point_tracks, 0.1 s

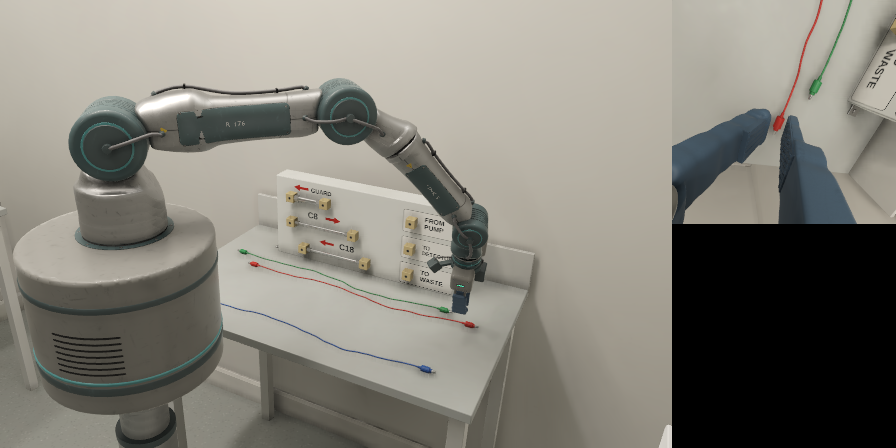R 301 186 1394, 7 73 68, 34 -66 67, 16. Base. Camera 1615, 2 -91 -41
0: (464.6, 266.7, 1.313)
1: (459.2, 306.5, 1.382)
2: (462.1, 295.3, 1.407)
base: (0.000, 0.000, 0.000)

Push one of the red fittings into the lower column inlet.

0: (466.4, 275.5, 1.333)
1: (463.1, 313.9, 1.403)
2: (467.3, 302.8, 1.425)
